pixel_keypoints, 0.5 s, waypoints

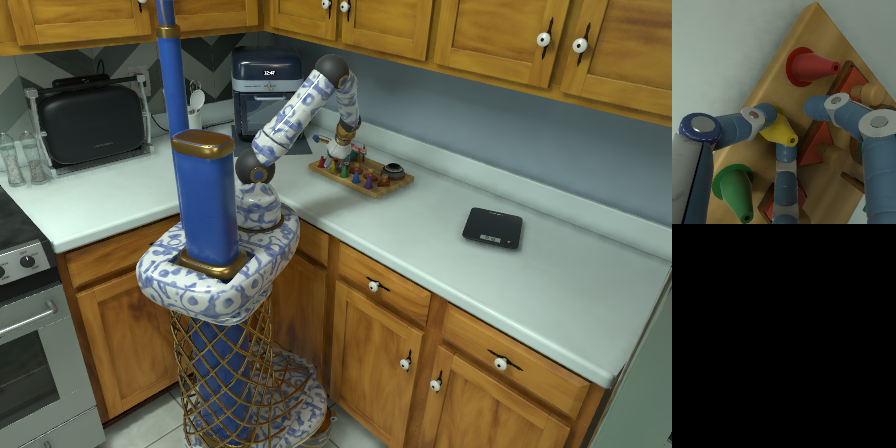R -15 -226 1883, -25 49 84, 61 -59 53, 26, tips 0 -15 146, 23 13 147, -18 13 149. Base. Camera 795, 4 -87 -50

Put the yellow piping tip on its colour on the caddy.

R503381500490416499500404502t500495498i500500500m497502500 B500500500
